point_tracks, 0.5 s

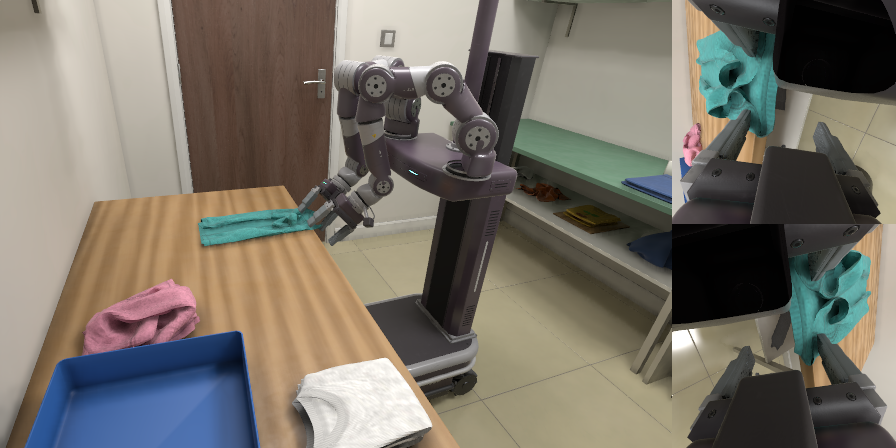R -76 -19 1274, -65 76 -6, -60 -56 -57, 91. L -40 22 1197, -76 62 19, 60 56 57, 91. Base. Camera 1326, 5 -89 -45
0: (335.8, 188.6, 1.282)
1: (321.9, 226.7, 1.305)
2: (299.8, 206.7, 1.243)
10: (352.4, 205.0, 1.175)
11: (332.7, 240.5, 1.229)
12: (309.6, 220.0, 1.166)
base: (0.000, 0.000, 0.000)

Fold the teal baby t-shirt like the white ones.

0: (335.3, 186.5, 1.278)
1: (319.2, 222.6, 1.295)
2: (302.2, 207.8, 1.248)
10: (351.7, 202.9, 1.171)
11: (329.3, 236.2, 1.217)
12: (311.8, 220.8, 1.170)
